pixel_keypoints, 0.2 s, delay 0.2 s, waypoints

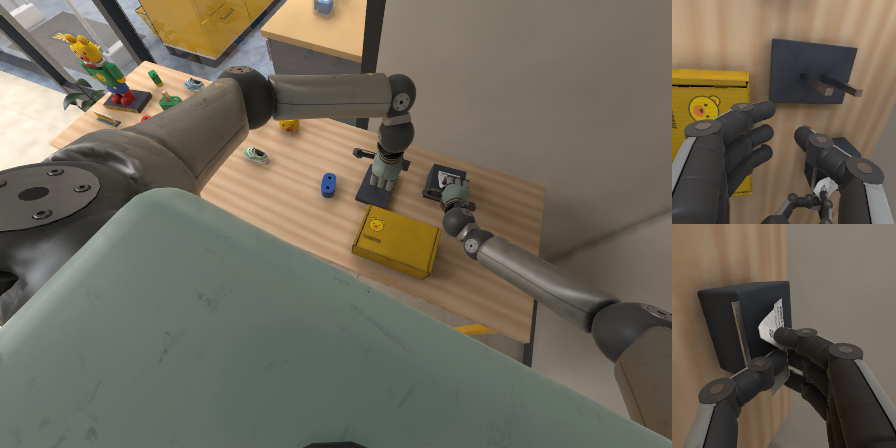R 377 -125 849, 28 -52 80, 16 -80 -58, 0, tips 0 -6 144, 23 1 144, 0 7 147, -23 4 145. L 146 -136 785, 7 25 97, 37 -91 21, 18, tips 0 19 145, 23 -17 147, 0 -17 146, -23 -17 146. Base. Camera 849, 0 -42 -91

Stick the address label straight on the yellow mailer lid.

R620460445t500507496i500500501m500490496r500499500 L552403500550421501545442499t500501500i500500500m500499500r500499500 B499499499
